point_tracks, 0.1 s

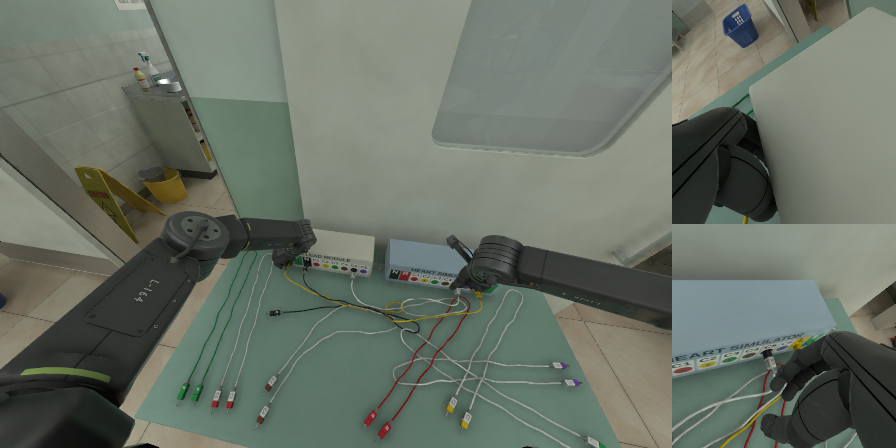R 313 156 580, -30 66 68, 84 -16 52, 19, tips 12 23 104, 20 55 105, 5 55 105, -9 34 55, -18 33 50. L -167 132 786, 14 60 79, 99 -6 -13, 9, tips 5 -31 102, 18 -52 106, 4 -53 107, -8 -36 47, -19 -35 43. Base. Camera 695, 0 -70 -71
0: (492.0, 257.4, 0.498)
1: (451.5, 285.7, 0.570)
2: (459.9, 281.1, 0.590)
3: (0.012, 0.023, 0.104)
4: (0.020, 0.055, 0.105)
5: (0.005, 0.055, 0.105)
6: (-0.009, 0.034, 0.055)
7: (-0.018, 0.033, 0.050)
10: (275.7, 242.4, 0.692)
11: (291.5, 260.5, 0.785)
12: (283.6, 260.8, 0.788)
13: (0.005, -0.031, 0.102)
14: (0.018, -0.052, 0.106)
15: (0.004, -0.053, 0.107)
16: (-0.008, -0.036, 0.047)
17: (-0.019, -0.035, 0.043)
base: (0.000, 0.000, 0.000)

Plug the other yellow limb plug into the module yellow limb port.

0: (492.1, 257.4, 0.499)
1: (451.6, 285.6, 0.570)
2: (460.0, 281.1, 0.591)
4: (0.020, 0.056, 0.105)
5: (0.005, 0.056, 0.105)
6: (-0.009, 0.034, 0.056)
7: (-0.018, 0.033, 0.049)
10: (274.4, 243.4, 0.692)
11: (291.1, 261.5, 0.783)
12: (282.9, 261.2, 0.789)
13: (0.006, -0.029, 0.102)
14: (0.018, -0.052, 0.105)
15: (0.004, -0.053, 0.106)
16: (-0.009, -0.035, 0.047)
17: (-0.018, -0.035, 0.043)
